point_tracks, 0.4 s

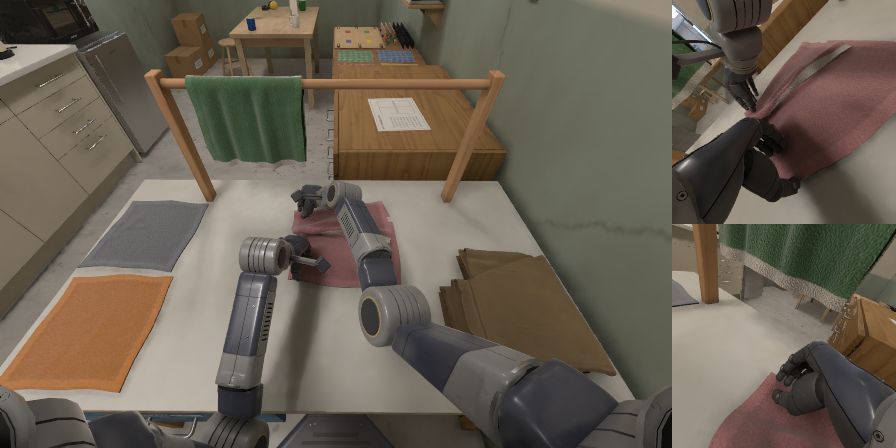R -103 -38 832, -37 58 72, -28 -81 51, 11, tips 15 34 125, 21 60 125, 4 60 125, -13 61 122, -28 63 109. L -92 115 702, 0 67 75, -21 73 -65, 45, tips 15 -17 125, 21 -77 125, 4 -77 125, -13 -78 121, -28 -80 109. Base. Head 0 48. Camera 1418, 0 -67 -74
0: (314.2, 184.6, 0.745)
1: (303.2, 214.9, 0.824)
2: (301.0, 207.0, 0.840)
3: (0.015, 0.034, 0.125)
4: (0.021, 0.060, 0.125)
5: (0.004, 0.060, 0.125)
6: (-0.013, 0.061, 0.122)
7: (-0.028, 0.063, 0.109)
10: (295.4, 237.9, 0.613)
11: (296.6, 276.8, 0.681)
12: (303.8, 256.2, 0.724)
13: (0.015, -0.017, 0.125)
14: (0.021, -0.077, 0.125)
15: (0.004, -0.077, 0.125)
16: (-0.013, -0.078, 0.121)
17: (-0.028, -0.080, 0.109)
base: (0.000, 0.000, 0.000)
head: (0.000, 0.838)

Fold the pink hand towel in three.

0: (314.2, 185.2, 0.746)
1: (303.2, 215.4, 0.825)
2: (301.0, 207.4, 0.841)
3: (0.015, 0.033, 0.125)
5: (0.004, 0.060, 0.126)
10: (295.7, 240.3, 0.619)
11: (297.0, 278.4, 0.688)
12: (304.1, 258.1, 0.730)
head: (0.001, 0.838)
